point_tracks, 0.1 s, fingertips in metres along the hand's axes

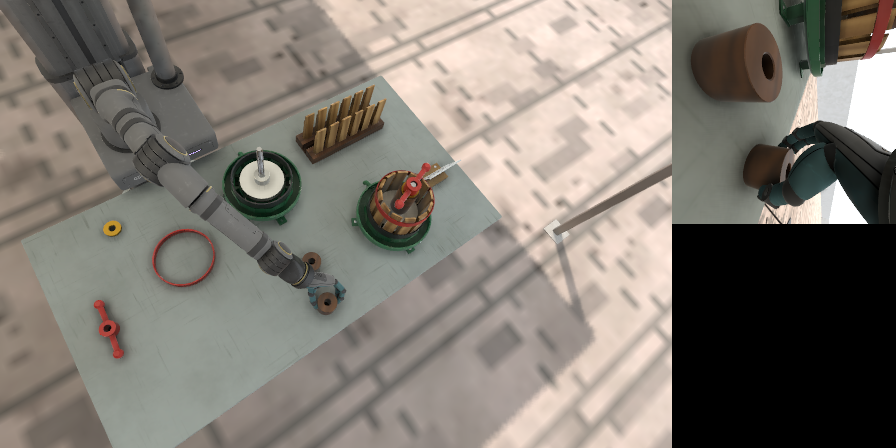R -24 203 985, 10 85 52, 93 -26 24, 46, tips 13 10 105, 20 69 106, 6 67 105. Base. Camera 1775, 13 -38 -92
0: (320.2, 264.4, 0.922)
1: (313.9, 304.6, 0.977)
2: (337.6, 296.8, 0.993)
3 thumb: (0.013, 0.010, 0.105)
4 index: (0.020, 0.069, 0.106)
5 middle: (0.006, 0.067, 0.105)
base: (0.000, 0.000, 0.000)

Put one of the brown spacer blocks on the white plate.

0: (320.2, 264.4, 0.922)
1: (316.5, 303.8, 0.978)
2: (335.1, 297.7, 0.991)
3 thumb: (0.013, 0.015, 0.104)
4 index: (0.020, 0.067, 0.106)
5 middle: (0.006, 0.065, 0.105)
